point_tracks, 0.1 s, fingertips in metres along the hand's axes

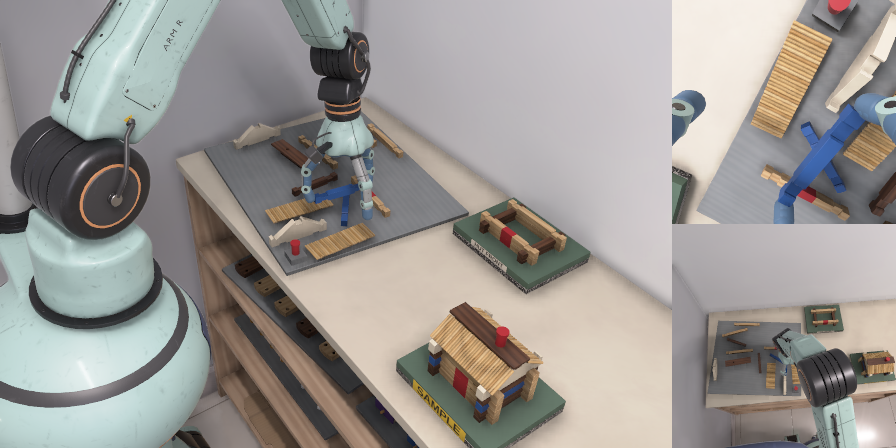R 21 -52 1236, 6 86 51, -44 -44 78, 118, tips 0 -71 147, 57 32 146, -56 32 146. Base. Camera 828, 0 -78 -63
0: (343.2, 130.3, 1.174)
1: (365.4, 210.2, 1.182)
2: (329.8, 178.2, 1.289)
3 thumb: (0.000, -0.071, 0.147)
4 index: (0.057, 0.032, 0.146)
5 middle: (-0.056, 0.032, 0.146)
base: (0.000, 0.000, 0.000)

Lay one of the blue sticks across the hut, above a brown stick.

0: (373.6, 128.3, 1.176)
1: (394.3, 205.8, 1.190)
2: (358.8, 178.1, 1.285)
4 index: (0.040, 0.030, 0.147)
5 middle: (-0.039, 0.029, 0.147)
